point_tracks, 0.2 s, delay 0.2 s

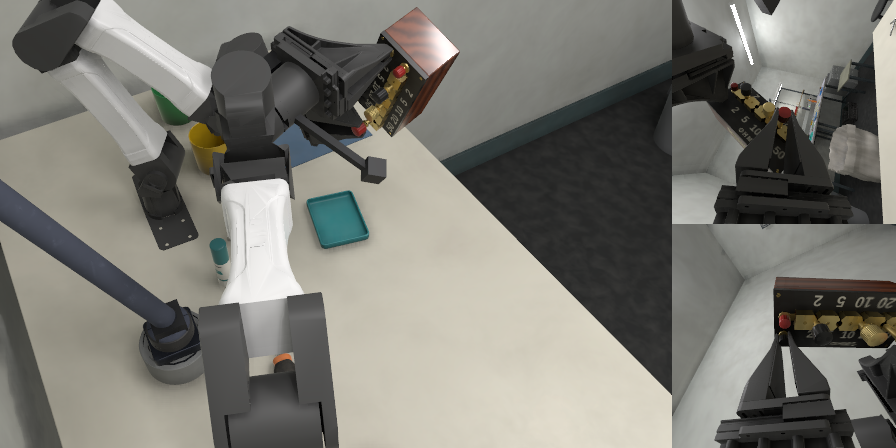R 53 -192 724, 67 -67 32, 1 44 90, 11. L 25 -124 814, 85 17 -50, 27 67 69, 14. Camera 831, -1 -65 -76
0: (310.2, 120.1, 0.685)
1: (382.2, 46.5, 0.710)
2: (380.7, 65.1, 0.738)
10: (279.5, 118.9, 0.874)
11: (357.3, 137.5, 0.826)
12: (350.6, 116.8, 0.802)

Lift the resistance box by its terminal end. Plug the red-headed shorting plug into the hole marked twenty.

0: (310.2, 119.9, 0.685)
1: (382.0, 49.4, 0.714)
2: (381.0, 62.1, 0.733)
10: (280.7, 117.9, 0.875)
11: (357.6, 133.5, 0.823)
12: (352.9, 118.8, 0.806)
